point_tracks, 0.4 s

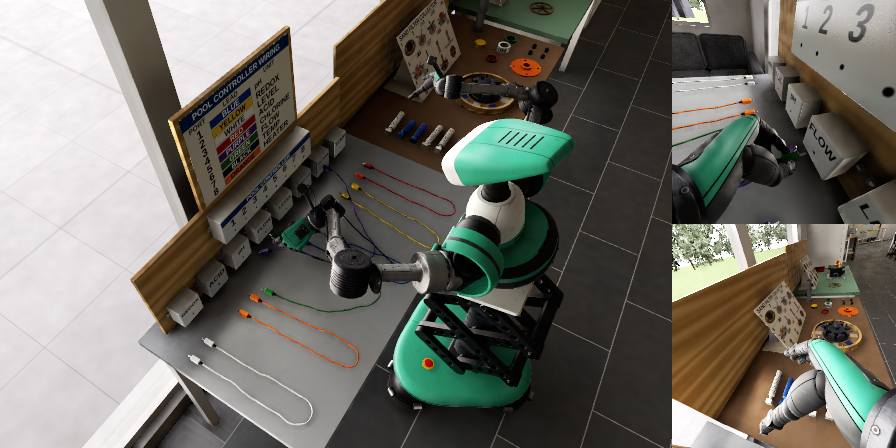R 290 -475 1740, -60 15 79, 52 -68 52, 96, tips 15 -12 123, 21 106 124, 4 106 125, -13 107 122, -28 104 102. L -184 45 1588, -55 18 82, 55 -66 51, 2, tips 15 -34 124, 16 -59 125, 7 -45 63, -10 -43 57, -22 -42 51. Base. Camera 1353, 0 -61 -79
0: (444.8, 73.8, 1.645)
1: (410.9, 95.9, 1.710)
2: (425.3, 78.2, 1.770)
3: (0.015, -0.012, 0.123)
4: (0.021, 0.106, 0.124)
5: (0.004, 0.106, 0.125)
6: (-0.013, 0.107, 0.122)
7: (-0.028, 0.104, 0.102)
10: (295.5, 230.8, 1.490)
11: (279.4, 234.6, 1.594)
12: (275.1, 239.4, 1.582)
13: (0.015, -0.034, 0.124)
14: (0.016, -0.059, 0.125)
15: (0.007, -0.045, 0.063)
16: (-0.010, -0.043, 0.057)
17: (-0.022, -0.042, 0.051)
base: (0.000, 0.000, 0.000)

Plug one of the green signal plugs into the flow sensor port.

0: (445.1, 73.8, 1.645)
1: (411.1, 95.9, 1.709)
2: (425.5, 78.2, 1.770)
10: (294.9, 230.4, 1.490)
11: (278.5, 234.5, 1.593)
12: (274.7, 238.7, 1.583)
13: (0.016, -0.041, 0.122)
14: (0.017, -0.052, 0.123)
15: (0.007, -0.045, 0.064)
16: (-0.010, -0.043, 0.056)
17: (-0.021, -0.042, 0.051)
